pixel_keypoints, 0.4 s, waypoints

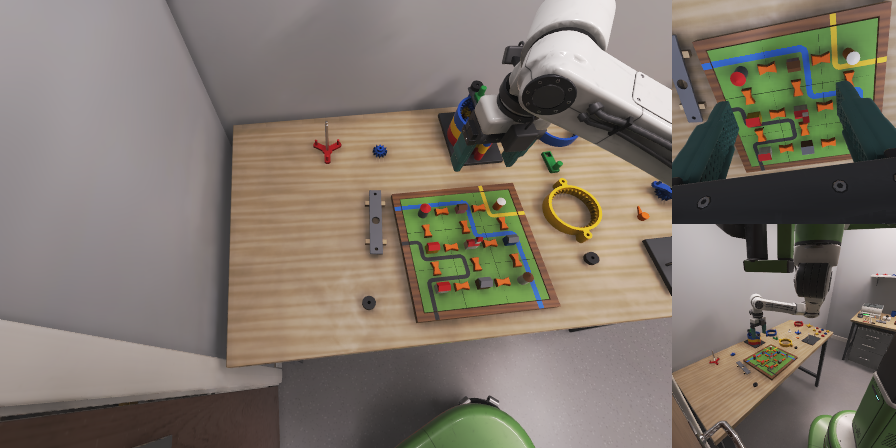R 250 -111 562, 0 42 91, 99 -10 5, 80. Base. Head -30 65. Camera 646, 0 -42 -91

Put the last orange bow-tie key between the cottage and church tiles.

R680322505616403504673396504 B500500500 E500499
